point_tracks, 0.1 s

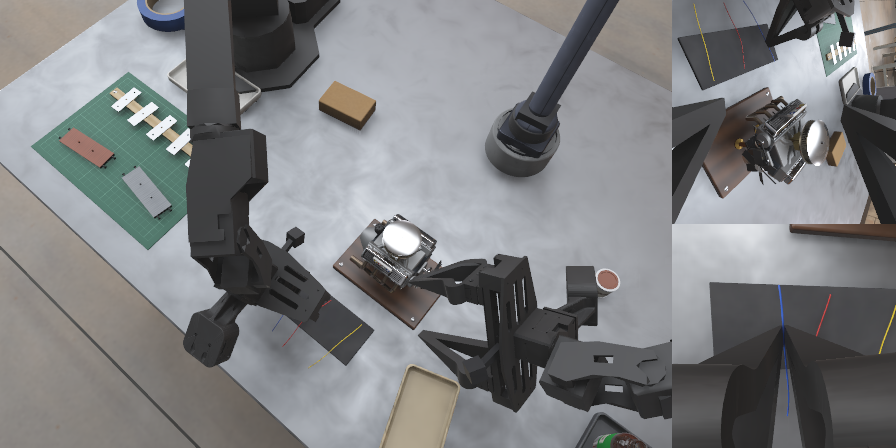R -53 86 649, 26 34 90, 81 43 -40, 1. L 95 88 522, -69 -16 71, -21 -89 -40, 66. Camera 660, -1 -44 -90
0: (256.3, 265.0, 0.540)
1: (287.4, 285.9, 0.653)
2: (300.2, 293.9, 0.644)
10: (539.0, 345.5, 0.437)
11: (420.5, 272.3, 0.505)
12: (431.8, 340.4, 0.540)

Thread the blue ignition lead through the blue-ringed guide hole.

0: (257.4, 267.0, 0.519)
1: (300.4, 291.6, 0.626)
2: (312.7, 299.6, 0.616)
10: (539.0, 345.5, 0.437)
11: (420.6, 272.3, 0.505)
12: (431.9, 340.4, 0.540)
